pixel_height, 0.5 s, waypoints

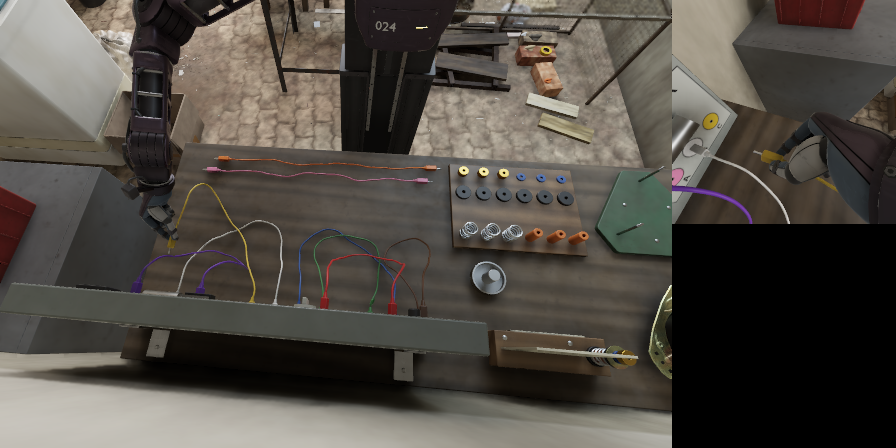R -382 649 227, 36 71 -61, -87 48 5, 1, tips 14 30 104, 13 48 106, 5 38 53, -8 36 47, -18 35 43. Base. Camera 739, -2 93 36, 100 3 0

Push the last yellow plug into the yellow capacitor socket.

R151277074503511497499t502521491i505477489r500499501l501499502 B500500500
